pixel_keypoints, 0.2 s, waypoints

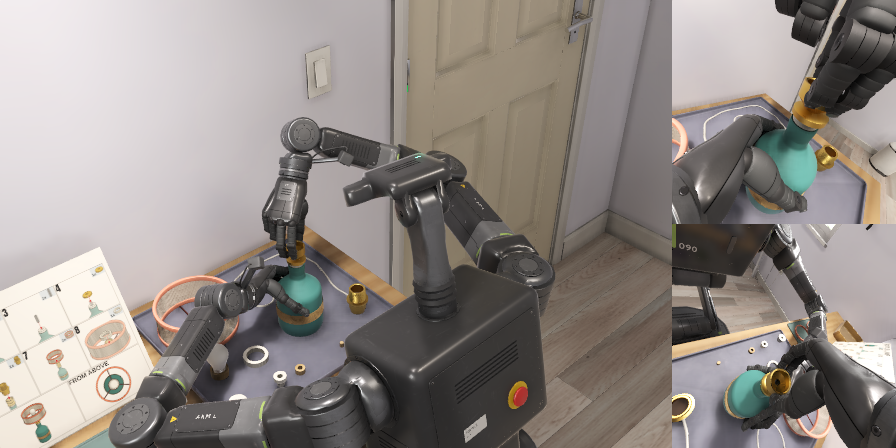R -84 44 1569, 3 82 58, -31 55 -77, 36, tips 15 21 125, 24 73 125, 7 71 126, -10 40 66, -21 39 59. L -75 145 1645, 82 36 45, 18 59 -79, 96, tips 14 12 122, 23 -105 124, 4 -97 126, -12 -96 122, -28 -97 106. Base. Camera 1910, -3 -81 -58

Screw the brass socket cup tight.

R454458500463523496452539507t501514497i499493499m500493497r500500497l500500497 L415573501467625504460578498t500495501i498508502m500503500r500503501l500500500
